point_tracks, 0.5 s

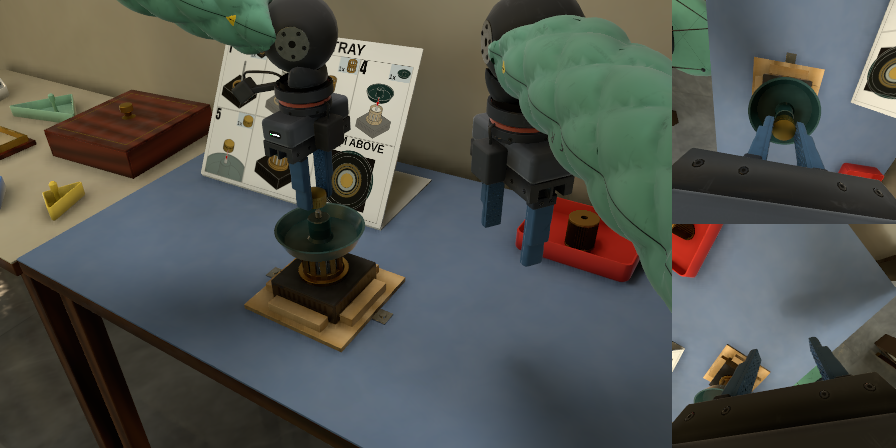R 187 10 639, 7 83 55, 31 51 -80, 68. L -29 -40 783, 6 83 55, 62 -47 63, 29. Base. Camera 570, -7 -83 -55
0: (521.4, 129.5, 0.573)
1: (488.5, 212.3, 0.675)
2: (533.6, 255.0, 0.604)
10: (304.8, 106.1, 0.717)
11: (325.1, 184.2, 0.799)
12: (300.9, 200.4, 0.768)
base: (0.000, 0.000, 0.000)

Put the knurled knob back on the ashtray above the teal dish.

0: (520.4, 128.8, 0.573)
1: (487.7, 211.8, 0.674)
2: (532.8, 254.4, 0.604)
10: (305.6, 108.5, 0.719)
11: (318.9, 190.8, 0.792)
12: (309.3, 197.5, 0.779)
base: (0.000, 0.000, -0.001)
